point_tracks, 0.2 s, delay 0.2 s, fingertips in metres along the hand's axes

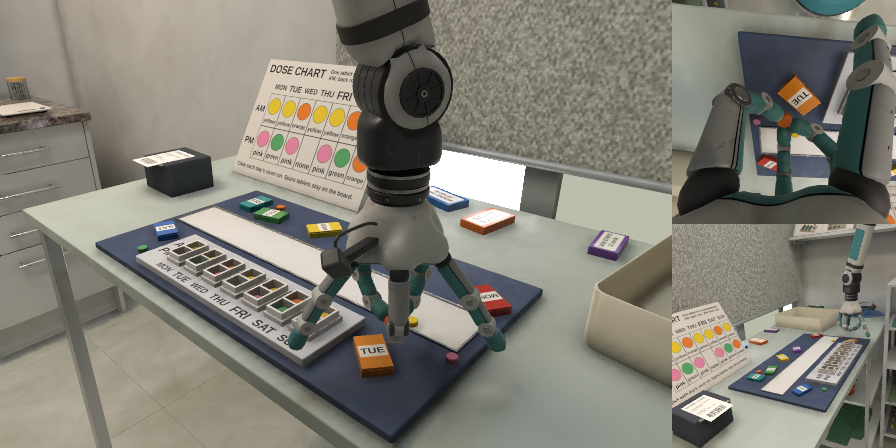R 62 110 539, 2 92 40, 4 -40 92, 15, tips 0 -15 132, 100 -33 139, 9 12 132, -9 12 132, -101 -33 139. Base. Camera 383, -1 -92 -40
0: (395.6, 222.9, 0.492)
1: (393.2, 334.5, 0.523)
2: (391.1, 315.8, 0.555)
3 thumb: (0.000, -0.015, 0.132)
4 index: (0.100, -0.033, 0.139)
5 middle: (0.009, 0.012, 0.132)
6 ring: (-0.009, 0.012, 0.132)
7 little: (-0.101, -0.033, 0.139)
base: (0.000, 0.000, 0.000)

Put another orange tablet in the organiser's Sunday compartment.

0: (319.3, 211.7, 0.529)
1: (321.1, 315.5, 0.563)
2: (322.7, 300.8, 0.591)
3 thumb: (0.000, -0.014, 0.130)
4 index: (0.097, -0.032, 0.141)
5 middle: (0.008, 0.012, 0.130)
6 ring: (-0.007, 0.011, 0.131)
7 little: (-0.098, -0.032, 0.141)
